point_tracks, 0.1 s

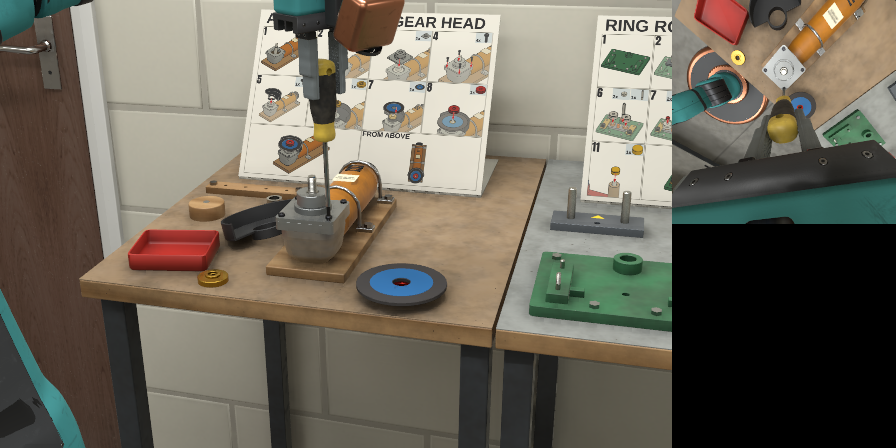R -14 -168 1135, 3 93 37, 76 -26 59, 31. Camera 532, -3 -93 -38
0: (320.1, -15.6, 1.090)
1: (307.2, 88.7, 1.120)
2: (339.3, 81.5, 1.150)

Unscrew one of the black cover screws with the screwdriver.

0: (320.3, -14.0, 1.091)
1: (318.6, 90.7, 1.117)
2: (327.6, 82.5, 1.155)
